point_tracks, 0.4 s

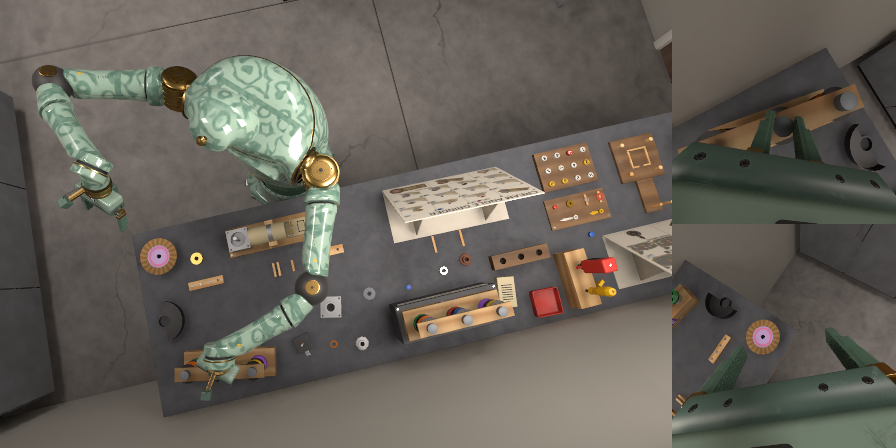R -657 -22 1139, -29 56 78, -85 -52 6, 110. L -354 450 1186, -27 55 79, -87 -49 5, 26. Base. Camera 1405, 1 -12 -99
0: (97.6, 189.0, 1.046)
1: (123.5, 227.2, 1.136)
2: (86.5, 203.4, 1.143)
10: (217.4, 363.5, 1.091)
11: (209.5, 370.5, 1.187)
12: (222.7, 378.4, 1.185)
base: (0.000, 0.000, 0.000)

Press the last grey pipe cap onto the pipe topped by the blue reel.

0: (97.7, 188.9, 1.047)
1: (123.6, 227.1, 1.136)
2: (86.5, 203.3, 1.144)
10: (217.3, 363.3, 1.091)
11: (206.9, 369.2, 1.187)
12: (225.0, 380.0, 1.184)
